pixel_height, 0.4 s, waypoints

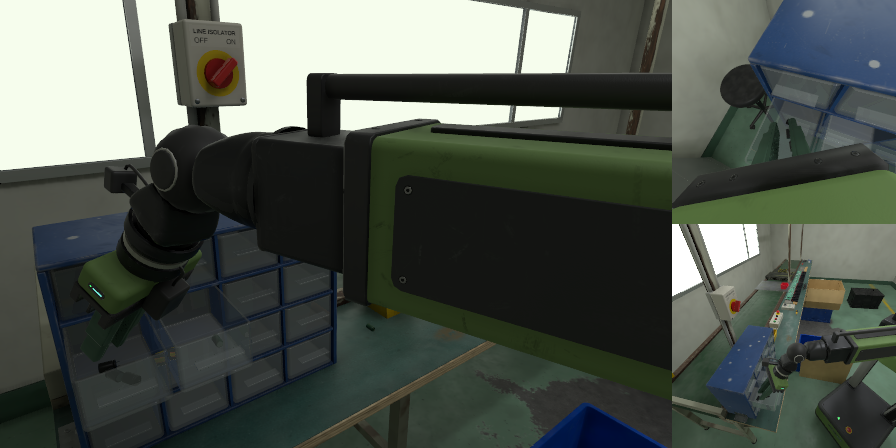R -258 279 405, -56 80 21, 37 1 93, 18. Camera 493, 0 33 94, 100 0 0

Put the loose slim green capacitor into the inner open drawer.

R116315252503481525503
